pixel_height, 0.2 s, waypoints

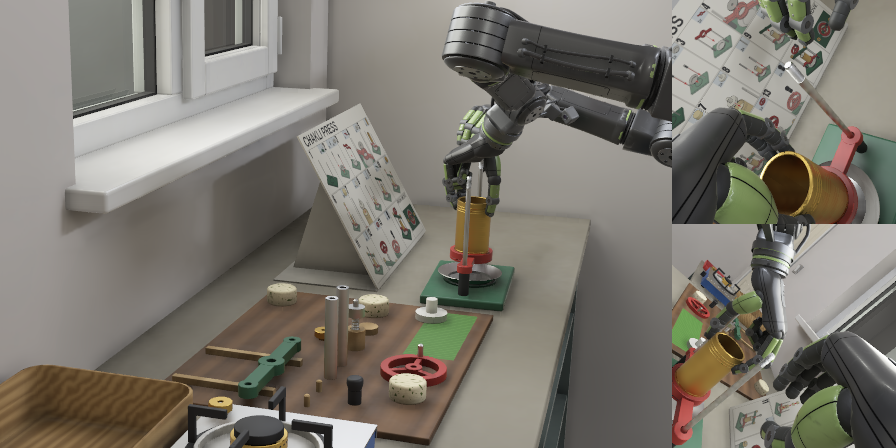R 276 382 1956, -44 80 -40, -36 -57 -74, 30, tips 15 25 124, 21 69 126, 4 69 125, -12 70 122, -28 72 109. L 246 434 1817, 0 100 -1, 64 0 -77, 52, tips 16 -10 124, 24 -77 125, 6 -77 125, -10 -40 62, -21 -39 56. Base. Camera 588, 1 25 97, 100 -2 0

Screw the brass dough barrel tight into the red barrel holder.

R481158206500500500499t500500500m500500500r500500500l500500500 L473203154500566500486t500475497i499513498m500514497r500500496l500499497 B500500500
